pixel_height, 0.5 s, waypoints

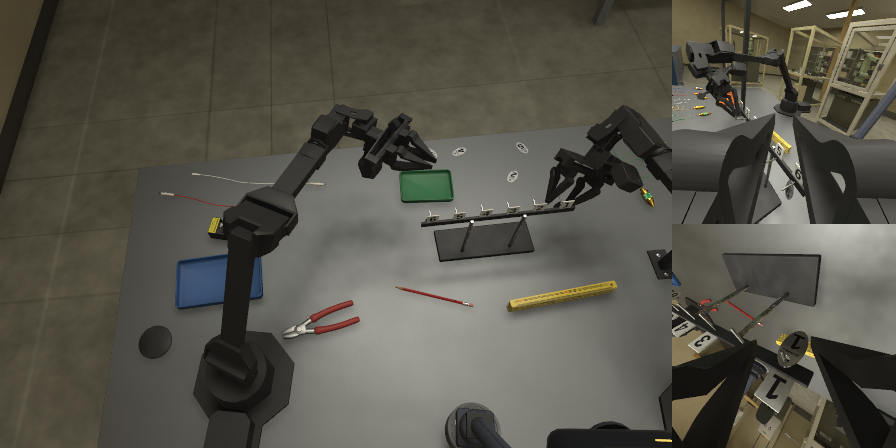R 407 946 557, -48 75 -46, 83 55 2, 48. L 124 815 579, 84 6 -54, -53 -14 -83, 16. Camera 1094, -6 87 48, 100 7 0

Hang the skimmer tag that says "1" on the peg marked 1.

R562195157511503495500 L427162278
